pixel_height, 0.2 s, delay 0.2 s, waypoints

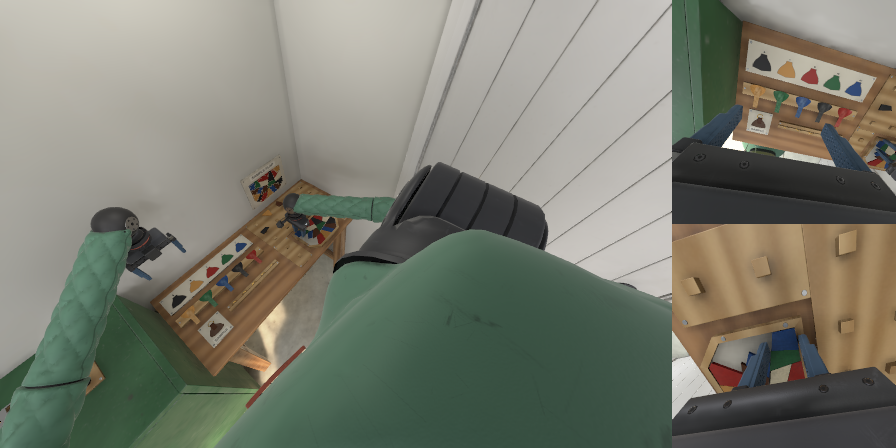R -175 910 639, 0 100 0, -81 0 59, 41. L -560 667 345, 0 100 0, 57 0 82, 110. Base. Camera 929, 0 80 60, 100 0 0

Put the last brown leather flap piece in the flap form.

R299230024500500500499 L164261262500500500500 B500500500
